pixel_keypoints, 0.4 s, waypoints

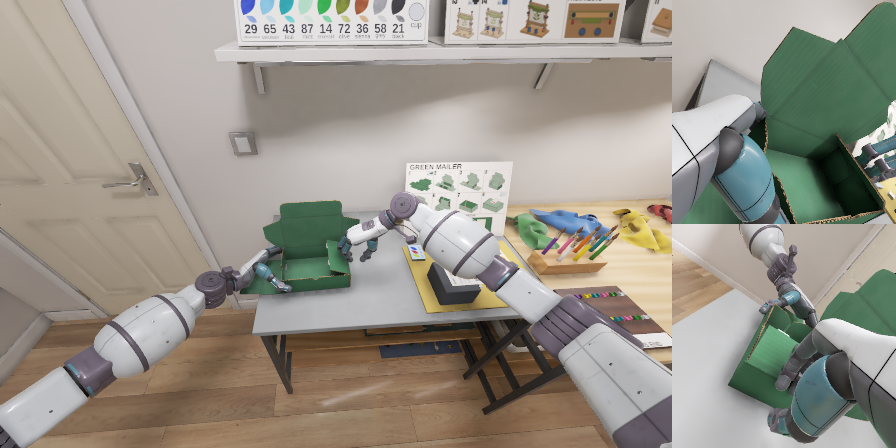R 64 114 838, -15 72 68, -99 -8 -13, 24, tips 22 29 153, 29 72 150, 6 74 149. L -155 151 843, 94 22 26, 5 65 -76, 119, tips 17 24 145, 27 -145 142, 4 -140 149. Base. Camera 1525, 0 -74 -67

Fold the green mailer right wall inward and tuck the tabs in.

R517523524520557519514558526t502529493i500494500m500499503 L421560504455594503458546503t504490504i503505502m501506501 B500500500
